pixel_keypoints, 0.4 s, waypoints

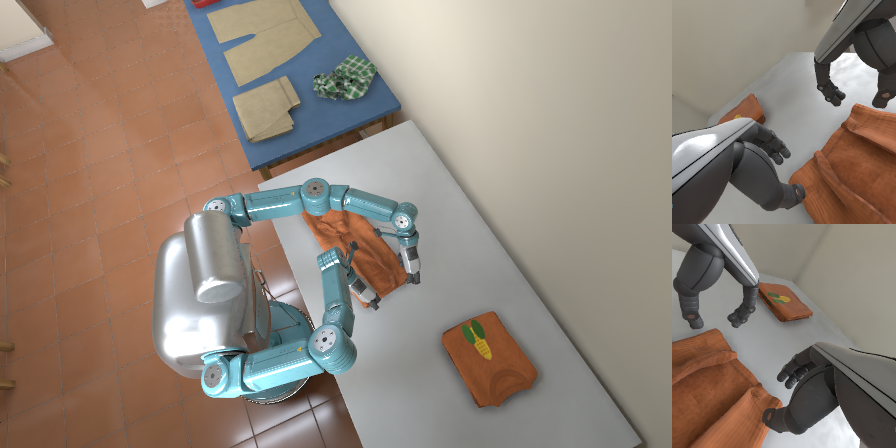R 102 230 1291, 16 35 92, 69 63 -36, 42, tips 15 18 124, 22 75 126, 4 75 125. L 228 157 1311, 0 45 89, -36 -83 42, 41, tips 15 -19 124, 21 -75 125, 4 -75 125. Base. Camera 2118, -12 -45 -88

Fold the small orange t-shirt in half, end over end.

R527594515526598512537615513t500501500i500499500m500499500 L573552514565563511571583513t500497500i500503500m500501500 B500500500
